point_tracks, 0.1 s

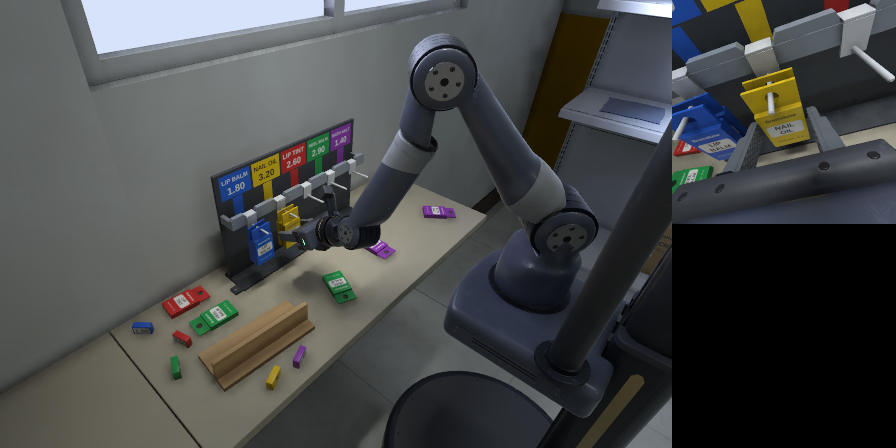R -102 14 995, -67 0 75, 68 -43 60, 56. Base. Camera 737, 2 -80 -59
0: (324.9, 229.5, 0.905)
1: (281.2, 235.6, 0.972)
2: (304.2, 222.0, 1.018)
base: (0.000, 0.000, 0.000)

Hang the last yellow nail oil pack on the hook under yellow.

0: (325.0, 229.5, 0.905)
1: (279.9, 236.3, 0.970)
2: (305.4, 221.3, 1.020)
